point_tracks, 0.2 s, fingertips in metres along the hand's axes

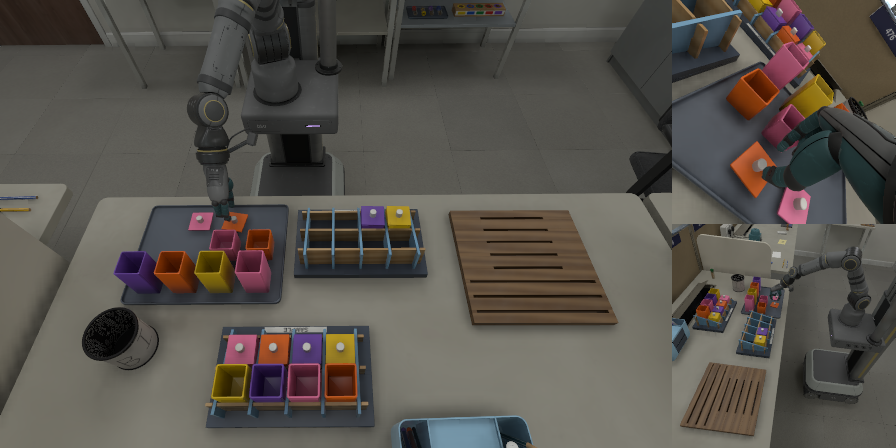R -238 -30 784, 1 55 83, 0 83 -55, 13, tips 12 21 105, 12 57 105, 6 36 62. Base. Camera 694, -1 -55 -83
0: (213.0, 173.8, 0.684)
1: (230.1, 203.7, 0.794)
2: (227.6, 215.9, 0.775)
3 thumb: (0.012, 0.021, 0.105)
4 index: (0.012, 0.057, 0.105)
5 middle: (0.006, 0.036, 0.062)
base: (0.000, 0.000, 0.000)

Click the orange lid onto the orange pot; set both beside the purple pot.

0: (216.5, 181.6, 0.705)
1: (232.7, 209.7, 0.814)
2: (230.3, 221.6, 0.796)
5 middle: (0.006, 0.036, 0.063)
